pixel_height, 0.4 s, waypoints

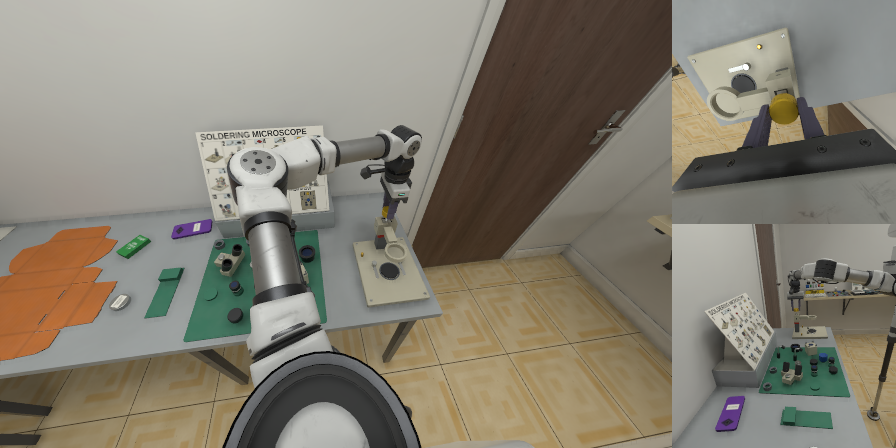R 165 475 524, 0 100 0, -13 0 99, 36. Base. Camera 671, 0 72 70, 100 0 0

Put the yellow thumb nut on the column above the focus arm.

R387211190500500500490 B500501500
